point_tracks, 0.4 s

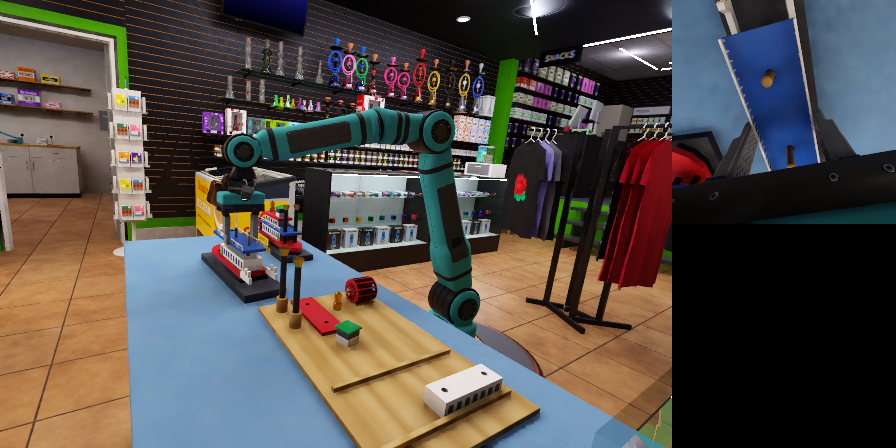R -250 37 885, -8 97 21, -80 7 -60, 59. Camera 344, 7 -98 -21
0: (240.3, 191.6, 0.859)
1: (253.6, 235.9, 0.908)
2: (224.4, 238.6, 0.861)

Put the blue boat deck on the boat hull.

0: (240.2, 198.7, 0.862)
1: (251.5, 242.7, 0.908)
2: (226.4, 245.3, 0.868)
